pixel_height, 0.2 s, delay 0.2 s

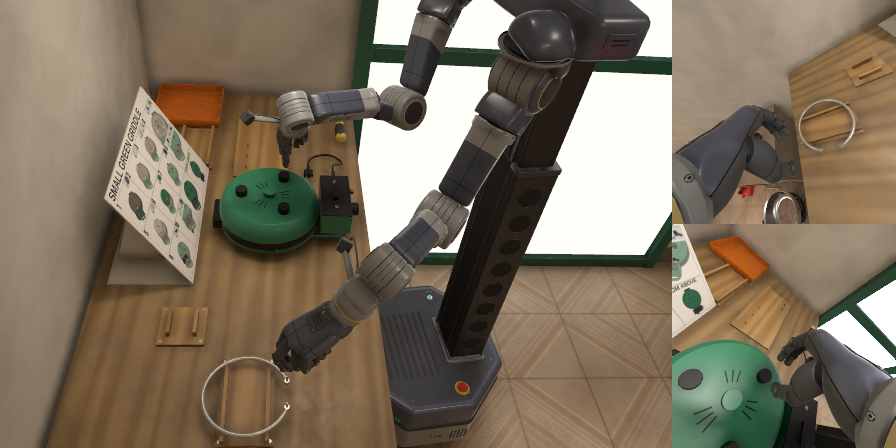R -52 911 1180, 0 100 1, -7 -1 100, 34, tips 15 22 124, 23 71 126, 6 72 125, -10 40 66, -21 39 59. L 17 883 587, 0 100 0, 95 0 32, 42, tips 15 -18 124, 23 -75 126, 6 -75 125, -10 -40 66, -21 -39 60. Base. Camera 1092, 5 69 72, 100 -8 0

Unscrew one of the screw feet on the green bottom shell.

R283155180500500500499t500500500i500500500m500500500r500501500l499500500 L302356208500500500501t500500500i500500500m500500500r500500500l500500499
